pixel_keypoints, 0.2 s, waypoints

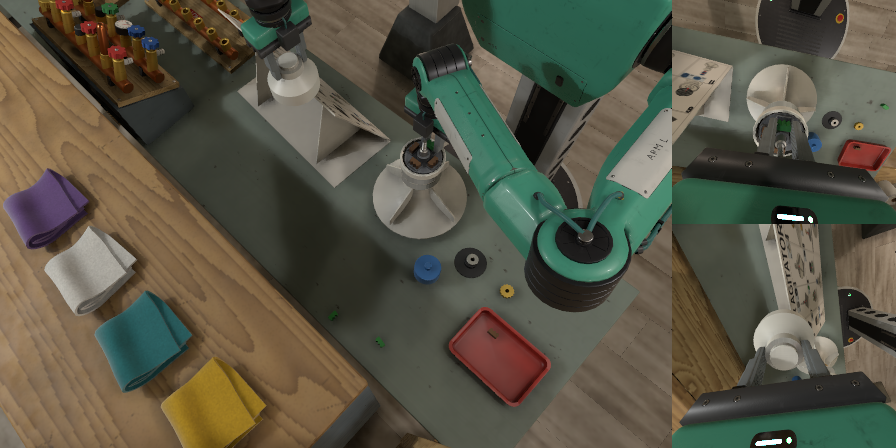R -89 -303 917, 12 38 92, 77 -61 15, 51. L 193 -164 969, 12 38 92, 71 62 -35, 21. Camera 1076, -11 -39 -92

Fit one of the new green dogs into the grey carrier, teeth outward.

R437186500439274500465246499 L599322504599380508591372500
